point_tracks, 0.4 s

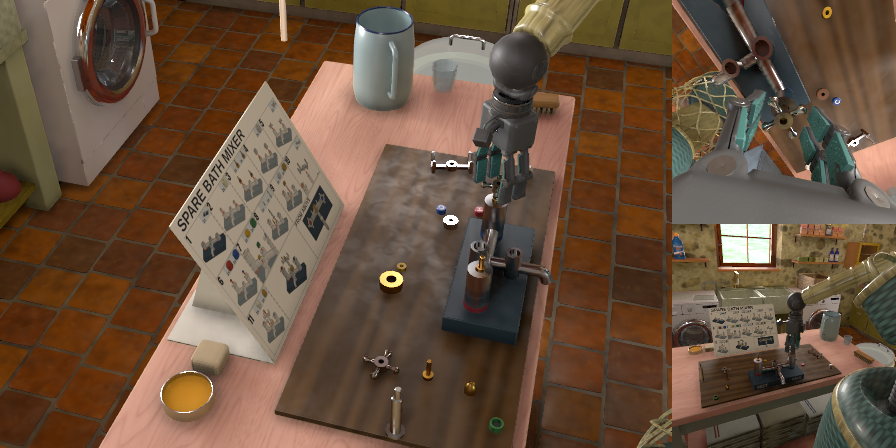R 277 -72 1455, 0 76 65, -49 -57 66, 57. Base. Camera 1925, 0 -76 -65
0: (507.7, 121.1, 1.377)
1: (512.6, 192.9, 1.430)
2: (484.6, 168.4, 1.481)
base: (0.000, 0.000, 0.000)

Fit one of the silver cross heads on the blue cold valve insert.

0: (509.1, 113.4, 1.367)
1: (514.0, 185.9, 1.419)
2: (485.7, 161.4, 1.470)
